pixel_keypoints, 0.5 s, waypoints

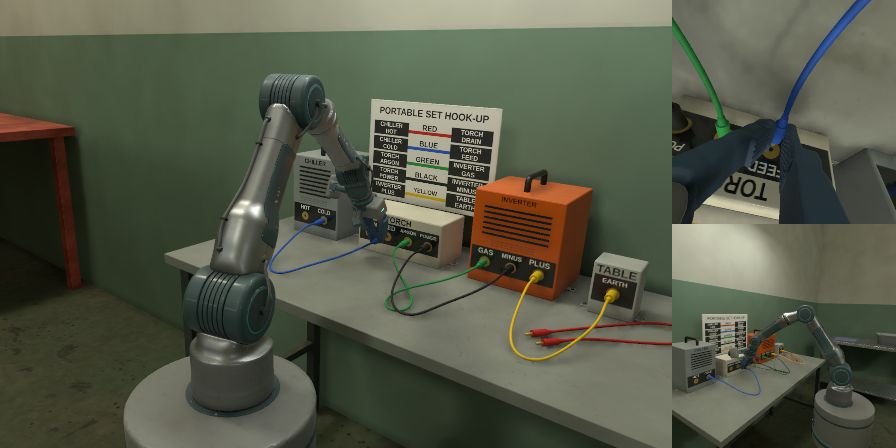R 113 39 1565, 29 71 64, -79 -20 58, 12. Base. Camera 1405, 2 -96 -29

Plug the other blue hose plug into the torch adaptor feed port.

R531472506544518508537516504 B500500500
